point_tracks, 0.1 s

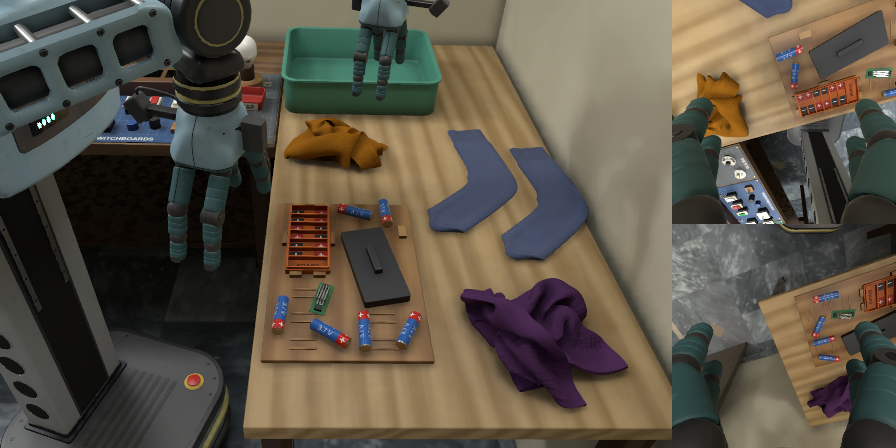R -120 -11 616, -3 76 65, 30 -61 73, 112, tips 19 -66 131, 19 66 131, -19 66 131, -19 -66 131. L 69 -241 905, -3 76 65, -30 61 -73, 112, tips 19 66 131, 19 -66 131, -19 -66 131, -19 66 131. Base. Camera 691, 3 -76 -65
0: (210.6, 113.3, 0.539)
1: (193.5, 252.2, 0.568)
2: (247.9, 178.5, 0.665)
3: (0.019, -0.066, 0.131)
4: (0.019, 0.066, 0.131)
5: (-0.019, 0.066, 0.131)
6: (-0.019, -0.066, 0.131)
10: (385.3, -7.7, 0.828)
11: (368.0, 88.5, 0.857)
12: (388.3, 53.7, 0.954)
13: (0.019, 0.066, 0.131)
14: (0.019, -0.066, 0.131)
15: (-0.019, -0.066, 0.131)
16: (-0.019, 0.066, 0.131)
base: (0.000, 0.000, 0.000)

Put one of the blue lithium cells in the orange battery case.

0: (210.0, 117.2, 0.536)
1: (192.8, 256.4, 0.566)
2: (247.6, 181.5, 0.662)
10: (385.4, -6.5, 0.824)
11: (367.9, 90.0, 0.854)
12: (388.4, 54.7, 0.950)
base: (0.005, -0.022, -0.076)
